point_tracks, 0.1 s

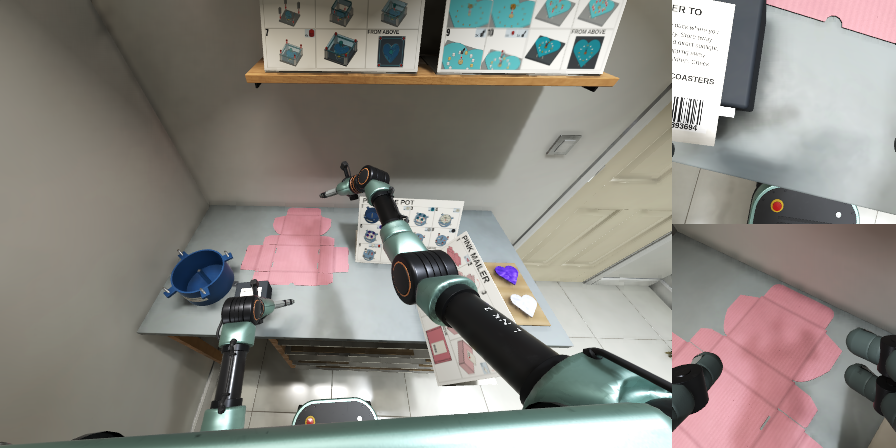R -11 -122 846, -50 2 86, 80 -37 47, 72, tips 0 -46 146, 12 44 147, -12 44 146. L -226 278 755, -1 30 95, 98 -18 7, 126, tips 0 75 145, 12 -74 147, -12 -74 147. Base. Head -3 48. Camera 1676, 0 -67 -75
0: (349.9, 185.4, 0.742)
1: (321.9, 194.3, 0.824)
2: (341.7, 187.0, 0.868)
3: (0.000, -0.046, 0.146)
4: (0.012, 0.044, 0.147)
5: (-0.012, 0.044, 0.146)
10: (256.5, 307.5, 0.641)
11: (289.5, 301.0, 0.760)
12: (246.1, 310.0, 0.750)
13: (0.000, 0.075, 0.145)
14: (0.012, -0.074, 0.147)
15: (-0.012, -0.074, 0.147)
base: (0.000, 0.000, 0.000)
head: (-0.051, 0.839)

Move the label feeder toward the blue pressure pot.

0: (349.8, 185.4, 0.742)
1: (321.8, 194.4, 0.824)
2: (341.6, 187.0, 0.868)
5: (-0.012, 0.044, 0.147)
10: (256.4, 307.7, 0.640)
11: (289.4, 301.1, 0.760)
12: (246.0, 310.1, 0.750)
base: (0.021, 0.051, -0.032)
